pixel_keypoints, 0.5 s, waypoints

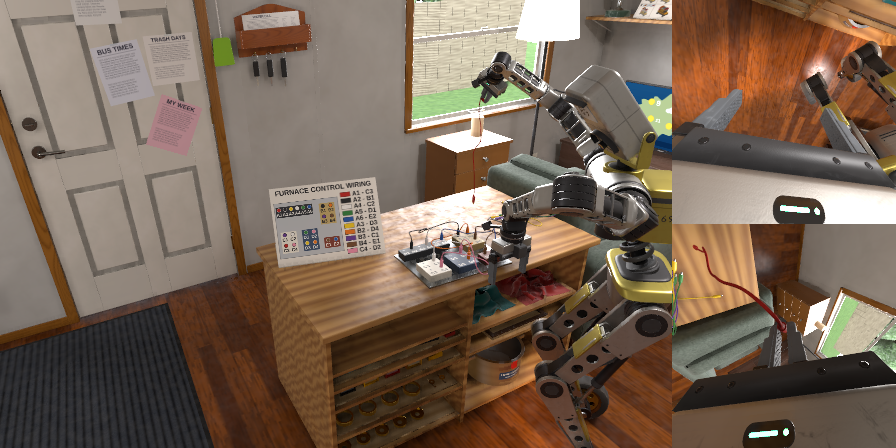R 602 -507 1997, 0 39 92, -60 -73 31, 11. L 509 148 1468, 5 89 45, 88 -25 40, 110. Base. Camera 990, -5 -89 -45

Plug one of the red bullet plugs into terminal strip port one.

R656282500648314501645309499 B500500500
